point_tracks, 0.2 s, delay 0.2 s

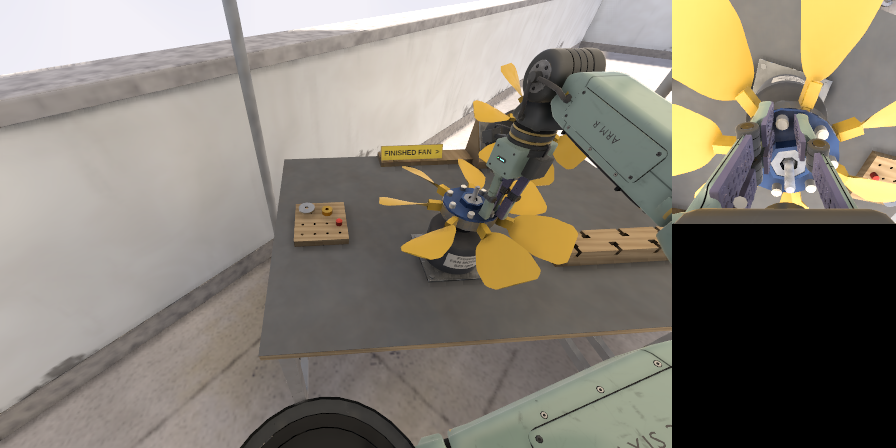R 321 -32 556, 0 73 68, -94 24 -26, 20. Base. Camera 560, 0 -73 -69
0: (519.2, 154.4, 0.474)
1: (499.5, 205.2, 0.561)
2: (484.0, 209.5, 0.551)
base: (0.000, 0.000, 0.000)

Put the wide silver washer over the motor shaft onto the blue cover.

0: (524.1, 142.3, 0.459)
1: (510.8, 194.3, 0.552)
2: (479.1, 202.8, 0.531)
